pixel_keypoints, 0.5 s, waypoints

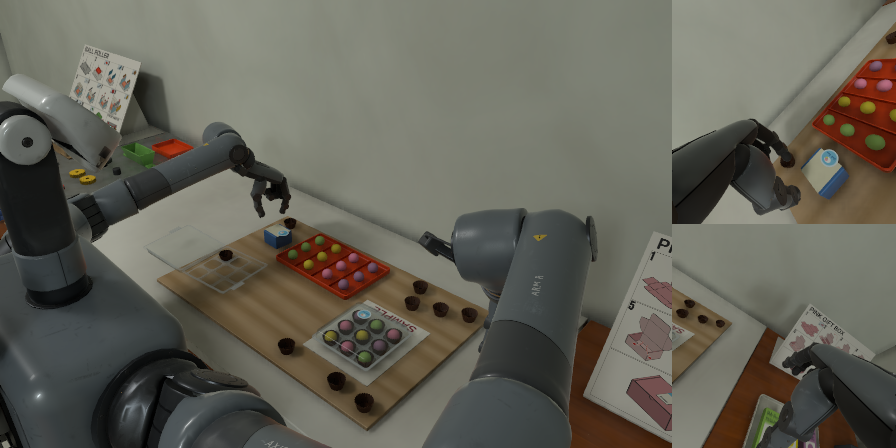R 234 155 756, 0 87 49, 81 -28 52, 96, tips 17 -13 122, 29 106 123, 6 107 125, -18 107 121. L -158 -37 1428, 0 88 48, -85 25 -46, 21, tips 16 -20 124, 26 -72 126, 6 -44 74, -13 -40 67. Camera 750, -1 -87 -49

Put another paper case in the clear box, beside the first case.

R692561501647703500705651501 L450411532444479529460471534t500500500i500500500m500500500r500500500
